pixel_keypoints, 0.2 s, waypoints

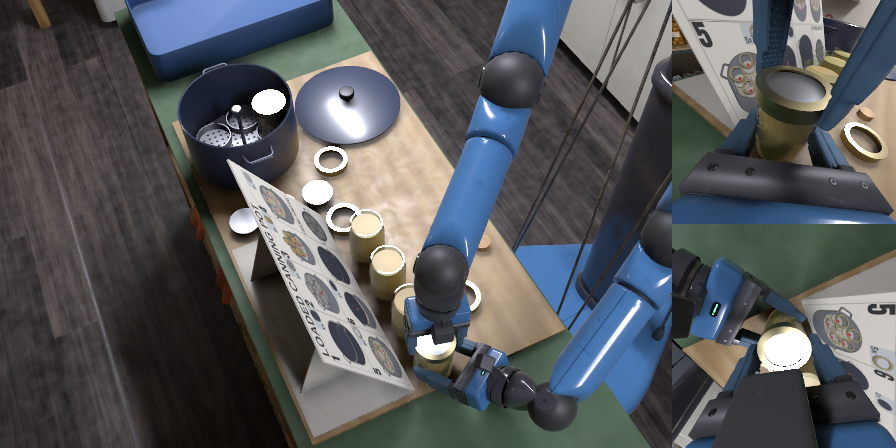R 164 193 1286, 6 56 82, -98 18 -5, 70. L 169 230 1337, -75 -24 62, 58 -69 43, 67. Base. Camera 1288, -6 -57 -82

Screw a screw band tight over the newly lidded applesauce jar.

R600621502620680493572665509 L656734500607671499584722502 B500500500
